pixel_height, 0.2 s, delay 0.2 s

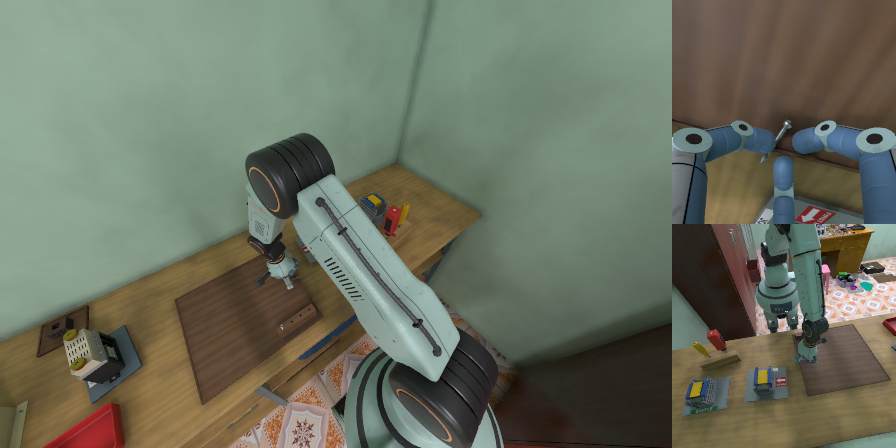R -174 742 416, 11 99 5, -40 0 92, 18, tips 0 -17 133, 15 8 133, -15 8 133. Base. Camera 768, 0 73 68, 100 0 0

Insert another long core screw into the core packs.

R289279013500499500501t500499499i500500500m500500499
